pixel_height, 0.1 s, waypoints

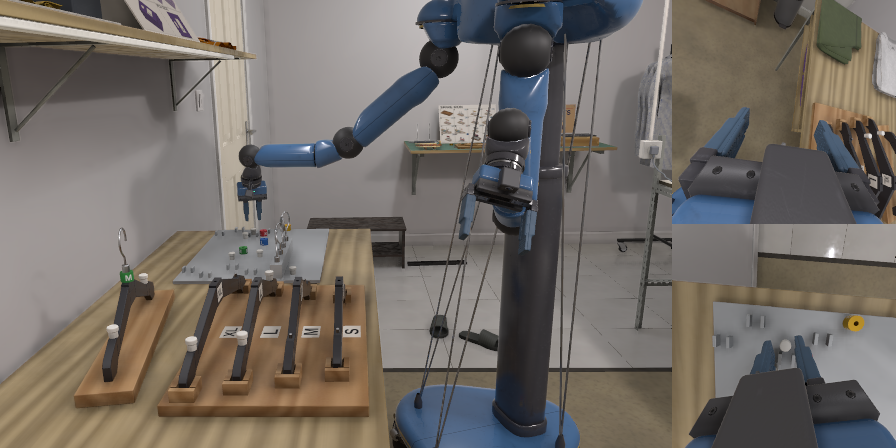R -294 453 1853, -7 95 29, 97 0 23, 31. L 262 270 905, -24 77 -59, -96 -27 5, 94. Base. Camera 528, -1 25 97, 100 2 0

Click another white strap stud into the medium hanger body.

R252222050500500500500 L494237259 B500500500
